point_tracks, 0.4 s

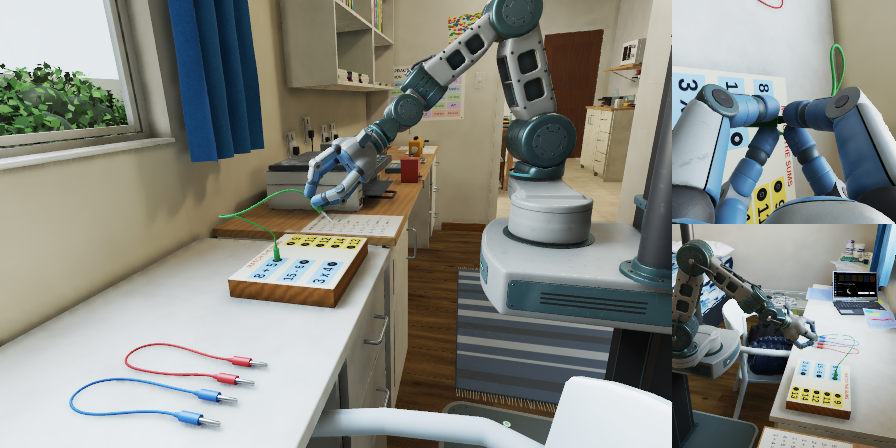R -46 -59 805, -73 68 -10, -49 -42 76, 12, tips 0 -18 157, 12 0 154, 0 13 154, -19 0 157. Base. Camera 1140, -5 -95 -30
0: (354.6, 156.3, 0.816)
1: (316.6, 197.4, 0.792)
2: (309.6, 191.8, 0.817)
3: (0.000, -0.018, 0.157)
4: (0.012, 0.000, 0.154)
5: (0.000, 0.013, 0.154)
6: (-0.019, 0.000, 0.157)
base: (0.000, 0.000, 0.000)

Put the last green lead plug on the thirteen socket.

0: (374.0, 161.4, 0.881)
1: (332.7, 190.9, 0.853)
2: (328.0, 185.9, 0.864)
3: (0.000, -0.014, 0.155)
4: (0.011, 0.000, 0.153)
5: (0.000, 0.012, 0.154)
6: (-0.012, 0.000, 0.153)
